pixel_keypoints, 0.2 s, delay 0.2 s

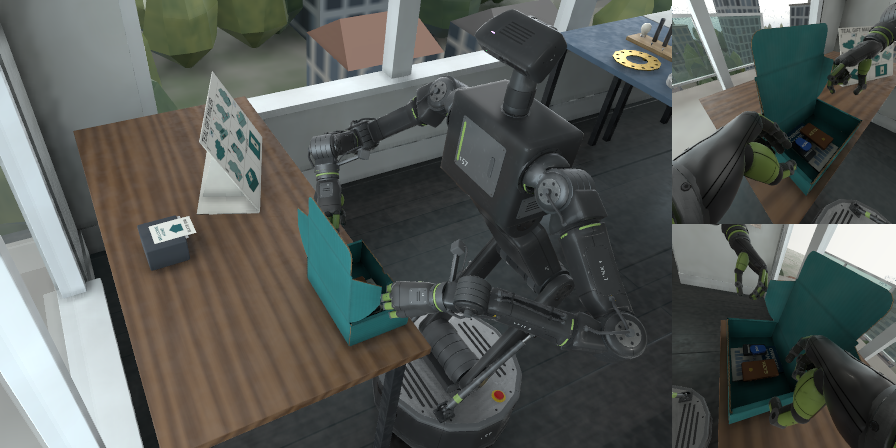R 14 19 1457, 23 82 52, -16 56 -81, 39, tips 15 9 115, 15 84 116, 6 43 74, -10 40 66, -21 39 60. L 151 164 1292, -8 22 97, 100 5 7, 18, tips 15 -30 125, 21 -63 125, 4 -63 125, -12 -64 122, -27 -65 109. Base. Camera 1134, 3 -75 -66

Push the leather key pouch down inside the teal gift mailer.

R478432529500482518490501517t500500500i500500500m500500500r500500499l500500499 L561564532561593522548588525t500499500m499500500r500500500l500500500 B500500500
